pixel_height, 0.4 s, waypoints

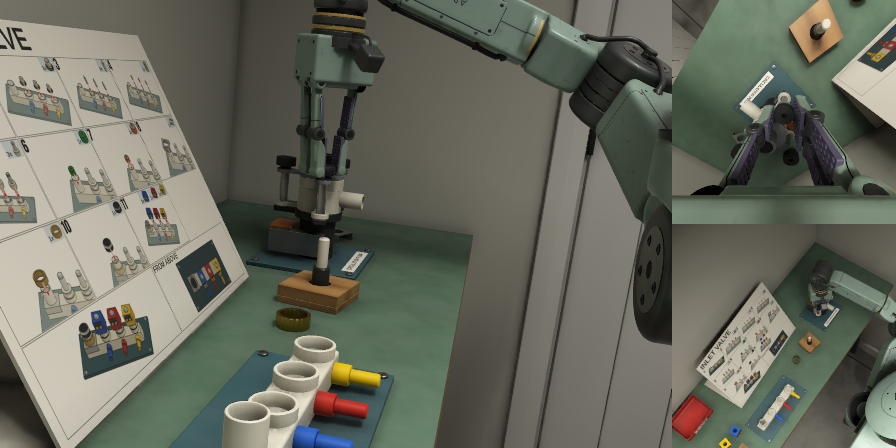R 0 120 902, 0 100 0, -85 0 -53, 24. Base. Camera 261, 2 21 98, 99 -10 0

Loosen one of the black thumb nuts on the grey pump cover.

R324159141500440500515 B500501500
